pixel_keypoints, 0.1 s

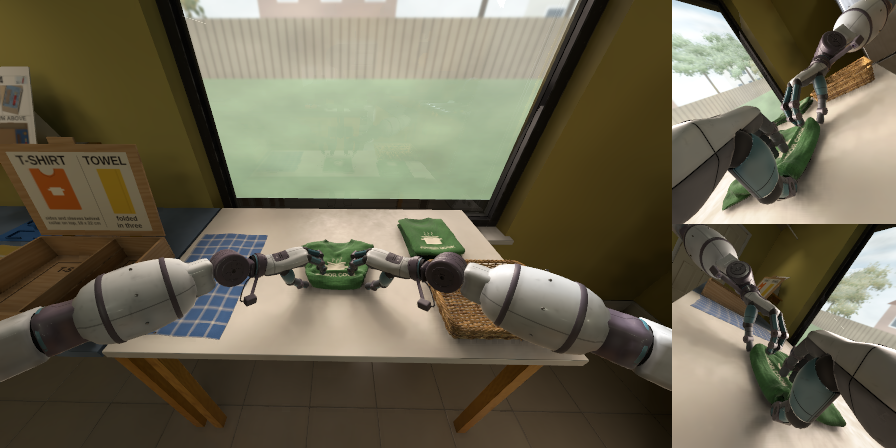R 80 167 700, -43 55 72, -72 -69 10, 46, tips 21 25 153, 30 91 155, 6 91 154. L -75 165 709, 43 57 71, -74 67 -9, 46, tips 22 -25 153, 30 -91 155, 6 -91 155. Base. Head 0 35. Camera 581, 0 -82 -57

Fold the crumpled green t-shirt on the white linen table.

R551556485535590488522571486t500499500i500501500m500499500 L449553486465588489478570487t500500500i500500500m500500500 B500500500
